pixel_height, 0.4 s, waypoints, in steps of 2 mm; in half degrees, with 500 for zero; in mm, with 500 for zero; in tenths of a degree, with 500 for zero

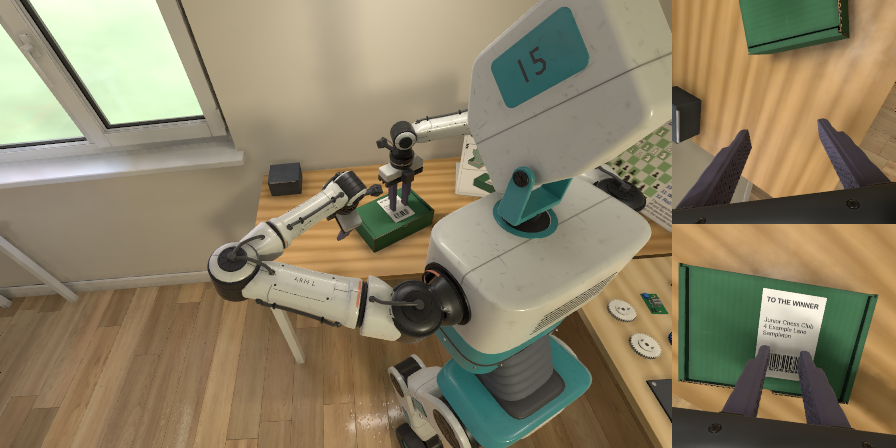R 132 785 787, 0 100 0, 88 0 48, 35. L -74 727 665, -22 88 41, 42 47 -78, 80. Base. Camera 1648, -7 74 67, 100 9 0

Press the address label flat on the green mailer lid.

R402212420499500501500 L333222460 B500500500
